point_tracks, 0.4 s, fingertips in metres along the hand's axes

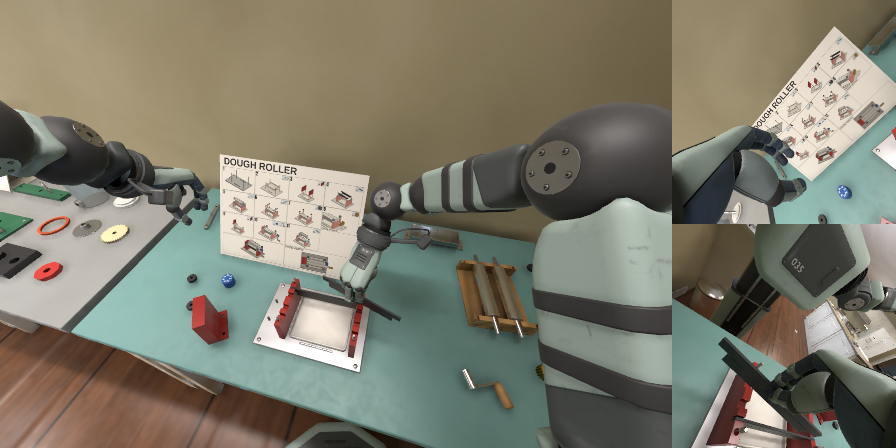R 48 145 503, -1 74 68, -60 54 -59, 0, tips 12 35 105, 20 44 106, 5 46 105, -8 36 47. L -262 -22 454, 0 69 72, -16 71 -69, 27, tips 12 -20 104, 20 -59 105, 5 -59 106, -8 -34 55. Base. Camera 1481, 0 -70 -71
0: (363.2, 256.3, 0.422)
1: (361.0, 290.8, 0.509)
2: (355.7, 297.8, 0.497)
3 thumb: (0.012, 0.035, 0.105)
4 index: (0.020, 0.044, 0.106)
5 middle: (0.005, 0.046, 0.105)
6 ring: (-0.008, 0.036, 0.047)
10: (159.6, 152.4, 0.368)
11: (185.4, 220.0, 0.438)
12: (199.6, 202.8, 0.470)
13 thumb: (0.012, -0.020, 0.104)
14 index: (0.020, -0.059, 0.105)
15 middle: (0.005, -0.059, 0.106)
16 ring: (-0.008, -0.034, 0.055)
base: (0.000, 0.000, 0.000)

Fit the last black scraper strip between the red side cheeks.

0: (313.5, 274.6, 0.420)
1: (317.7, 306.8, 0.507)
2: (313.8, 315.4, 0.492)
3 thumb: (0.019, 0.075, 0.077)
4 index: (0.014, 0.022, 0.093)
5 middle: (0.003, 0.026, 0.093)
10: (159.5, 152.4, 0.368)
11: (185.3, 220.0, 0.438)
12: (199.4, 202.8, 0.470)
13 thumb: (0.012, -0.019, 0.104)
